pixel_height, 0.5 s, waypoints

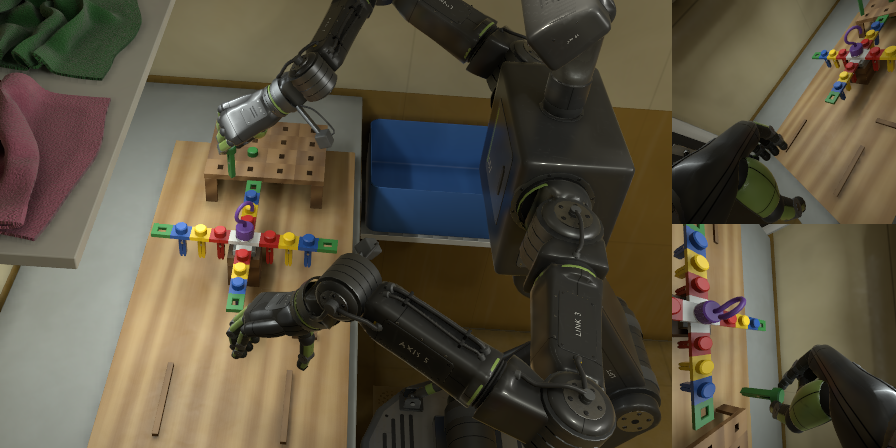R -135 940 1224, -33 82 47, -81 1 -59, 7, tips 15 31 124, 16 62 125, 7 44 63, -9 41 57, -22 41 51. L -27 931 750, 0 100 -2, 89 -1 -46, 66, tips 15 -6 124, 21 -87 125, 4 -87 125, -13 -87 121, -27 -87 110. Base. Camera 1161, 4 67 74, 100 -6 0

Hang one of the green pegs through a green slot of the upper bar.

R179176213499428500493t502514496i502488496m500501499r499501499l500500500 L276349231500500500501t501500501i500500500m500500500r500500500l500497499 B500500500
